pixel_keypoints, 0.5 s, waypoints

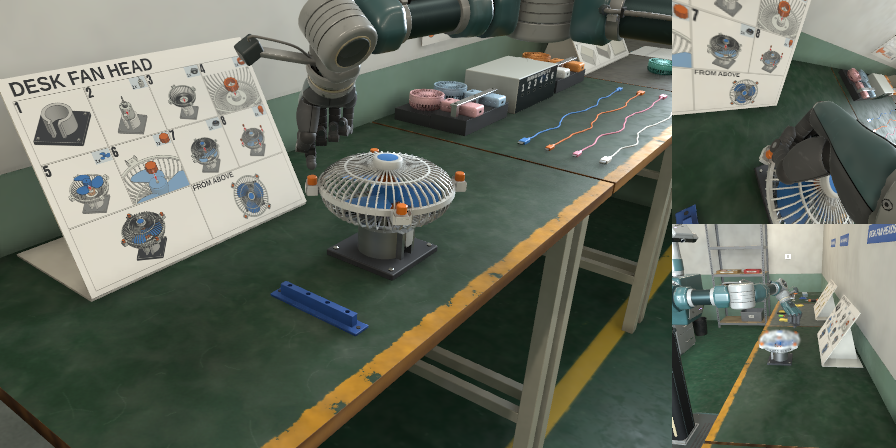R -31 -87 941, -3 90 43, -11 -43 90, 0, tips 31 56 83, 19 37 120, 6 44 74, -10 40 66, -22 39 60. Base. Camera 478, 2 -90 -43

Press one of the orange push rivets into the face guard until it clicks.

R478282503478413503477406503t492490499i499510504m500500500r500499501l500500500 B500500500
